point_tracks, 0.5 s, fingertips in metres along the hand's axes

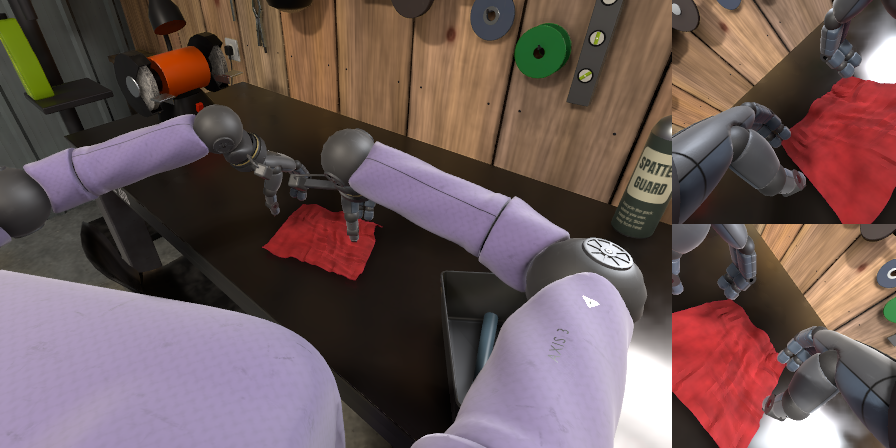R 39 -2 698, 5 80 60, 31 -58 75, 46, tips 17 9 105, 26 71 106, 7 71 106. L -92 -45 765, 5 79 61, -61 51 -61, 46, tips 16 -9 106, 26 -71 107, 7 -71 107. Camera 1382, -4 -80 -59
0: (356.8, 158.9, 0.626)
1: (352.7, 233.4, 0.673)
2: (363.0, 210.8, 0.723)
3 thumb: (0.017, 0.009, 0.105)
4 index: (0.026, 0.071, 0.106)
5 middle: (0.007, 0.071, 0.106)
10: (276.8, 140.2, 0.692)
11: (273.4, 207.4, 0.745)
12: (297.6, 190.7, 0.785)
13 thumb: (0.016, -0.009, 0.106)
14 index: (0.026, -0.071, 0.107)
15 middle: (0.007, -0.071, 0.107)

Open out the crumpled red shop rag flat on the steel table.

0: (357.2, 158.1, 0.628)
1: (352.8, 232.4, 0.675)
2: (363.4, 210.0, 0.725)
5 middle: (0.007, 0.071, 0.105)
10: (276.8, 140.9, 0.691)
11: (273.0, 208.2, 0.744)
12: (297.6, 191.6, 0.784)
14 index: (0.026, -0.072, 0.106)
15 middle: (0.007, -0.070, 0.107)
